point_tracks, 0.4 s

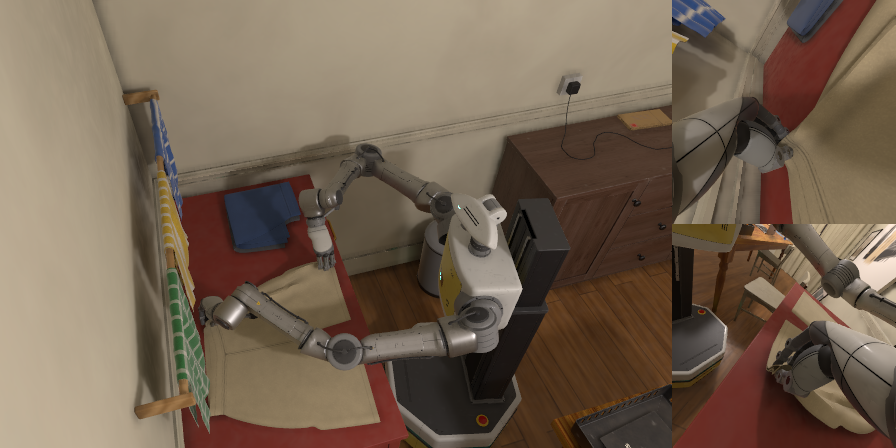R -33 135 1875, 1 70 71, 27 68 -68, 0, tips 18 48 131, 28 62 135, 6 63 135, -11 59 132. L -402 318 1733, -32 69 65, 43 72 -54, 1, tips 18 -47 132, 25 -65 136, 7 -64 135, -11 -58 131. Base. Camera 2328, 0 -68 -74
0: (324.7, 238.2, 1.790)
1: (324.7, 259.6, 1.882)
2: (326.2, 263.8, 1.868)
3: (0.018, 0.048, 0.131)
4: (0.028, 0.062, 0.135)
5: (0.006, 0.063, 0.135)
6: (-0.011, 0.059, 0.132)
10: (217.4, 299.3, 1.655)
11: (211.8, 324.0, 1.728)
12: (209.8, 318.7, 1.739)
13: (0.018, -0.047, 0.132)
14: (0.025, -0.065, 0.136)
15: (0.007, -0.064, 0.135)
16: (-0.011, -0.058, 0.131)
base: (0.000, 0.000, 0.000)

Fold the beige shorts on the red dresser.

0: (325.7, 231.5, 1.731)
1: (325.7, 253.4, 1.825)
2: (327.2, 257.7, 1.811)
3: (0.021, 0.076, 0.116)
4: (0.022, 0.042, 0.126)
5: (0.006, 0.051, 0.130)
6: (-0.011, 0.058, 0.131)
10: (216.7, 298.4, 1.628)
11: (210.4, 322.2, 1.703)
12: (208.7, 316.9, 1.714)
13: (0.021, -0.077, 0.116)
14: (0.021, -0.040, 0.125)
15: (0.006, -0.052, 0.130)
16: (-0.011, -0.057, 0.131)
